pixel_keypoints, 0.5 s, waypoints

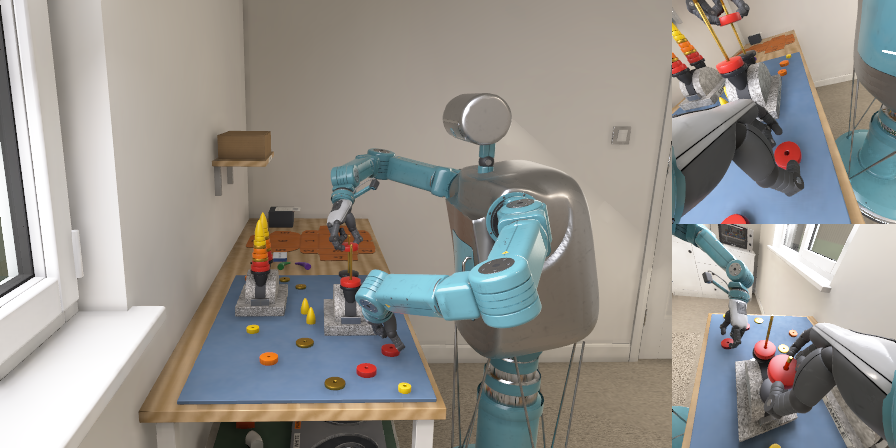R 38 67 1383, 33 94 -4, -61 18 -78, 28, tips 16 18 107, 16 77 108, 6 45 63. L 128 270 1205, 39 85 36, 38 21 -90, 31, tips 16 -15 111, 16 -78 111, 6 -43 73. Base. Camera 573, 1 -97 -23

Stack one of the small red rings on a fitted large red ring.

R498503509517565505509570514t501506498i501493498m500500500 L536625504561695501549679506t500502500i500498500m500500501 B500500500
